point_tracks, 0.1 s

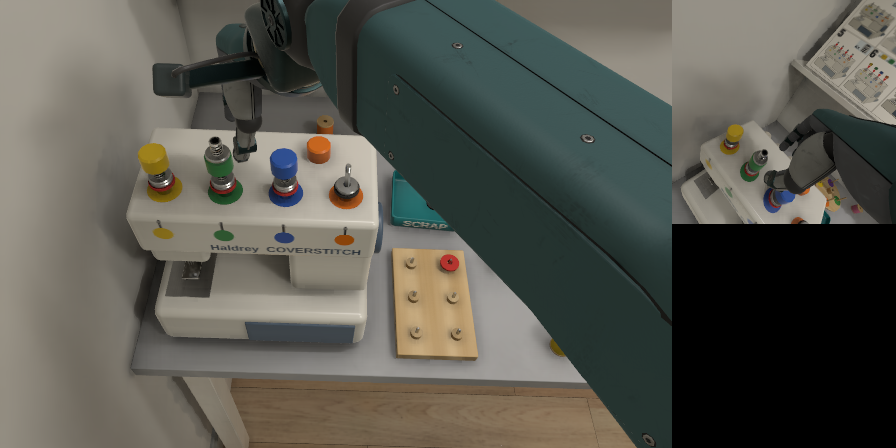R -94 -91 495, -24 58 78, -27 -81 52, 22, tips 15 21 124, 15 73 126, 6 43 74. Base. Camera 687, 4 -57 -82
0: (250.3, 14.5, 0.402)
1: (240.0, 143.6, 0.484)
2: (232.5, 111.6, 0.506)
3: (0.015, 0.021, 0.124)
4: (0.015, 0.073, 0.126)
5: (0.006, 0.043, 0.074)
base: (0.000, 0.000, 0.000)

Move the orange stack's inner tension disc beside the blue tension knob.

0: (314.7, 16.1, 0.400)
1: (291.6, 144.0, 0.484)
2: (285.2, 111.8, 0.506)
5: (0.006, 0.044, 0.074)
